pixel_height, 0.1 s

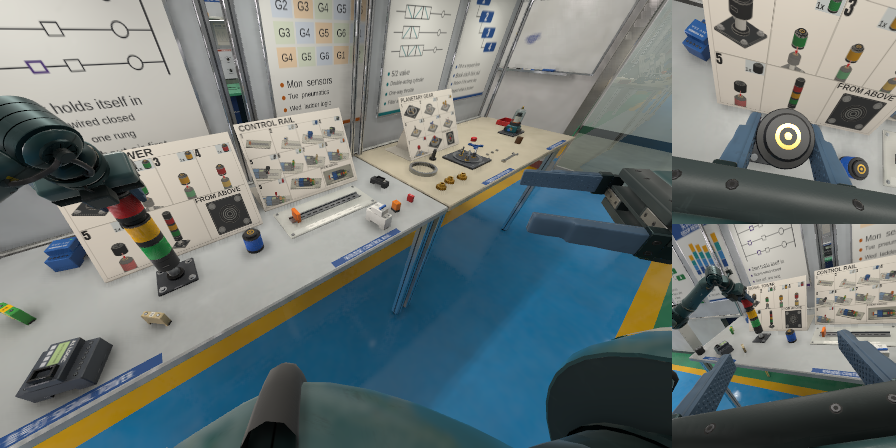R 239 146 223, -86 15 49, 50 4 86, 110. L -424 250 371, -36 78 51, 82 0 57, 49. Base. Camera 489, 0 64 77, 100 0 0

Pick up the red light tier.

R537197343 L124202231500500500490 B500500500
